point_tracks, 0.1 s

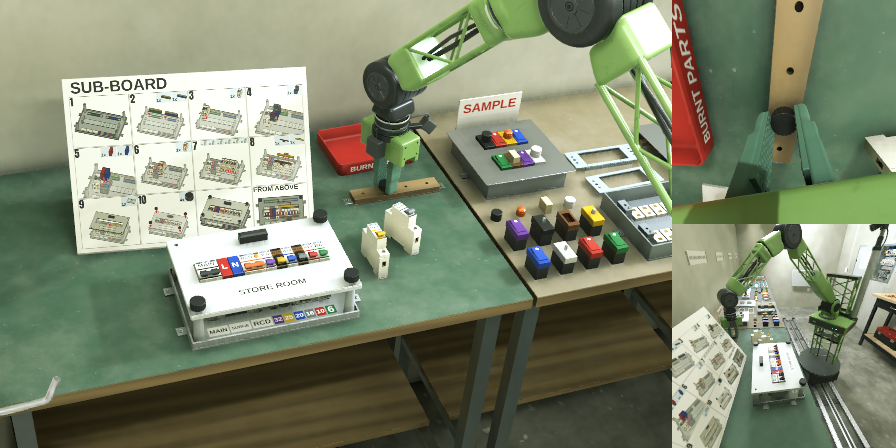R 94 -67 1971, -5 79 62, 65 50 -58, 22. Base. Camera 1165, 5 -79 -61
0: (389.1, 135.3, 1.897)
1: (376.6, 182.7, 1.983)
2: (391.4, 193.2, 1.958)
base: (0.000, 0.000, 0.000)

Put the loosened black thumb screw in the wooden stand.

0: (389.1, 135.3, 1.897)
1: (374.8, 181.4, 1.986)
2: (393.2, 194.4, 1.955)
